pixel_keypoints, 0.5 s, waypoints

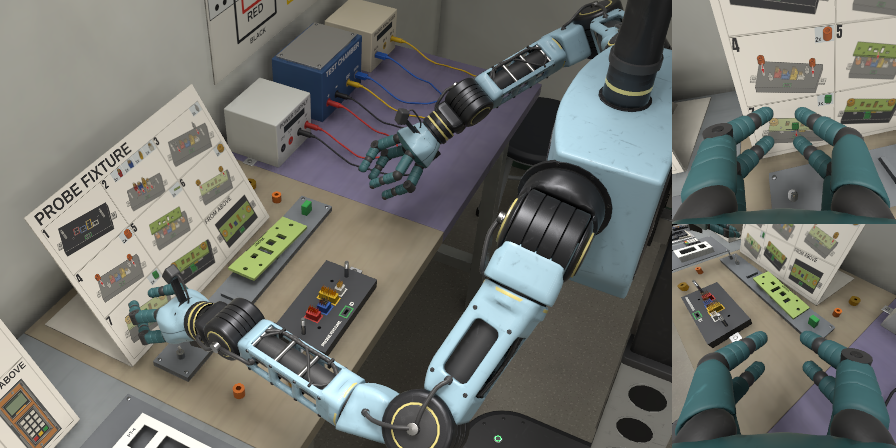R 74 -84 1539, -76 62 17, -36 -62 70, 33, tips 19 -25 131, 19 24 131, -19 29 129, -19 -30 129. L -297 136 1316, -71 -5 71, 64 -47 61, 21, tips 19 19 131, 19 -19 131, -19 -19 131, -19 19 131. Base. Camera 1080, 0 -74 -67

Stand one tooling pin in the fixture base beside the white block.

R588370500543443501534420499i500499500m500500500r500499500 L380663495344640496328661499t500500500r500500500 B500500500
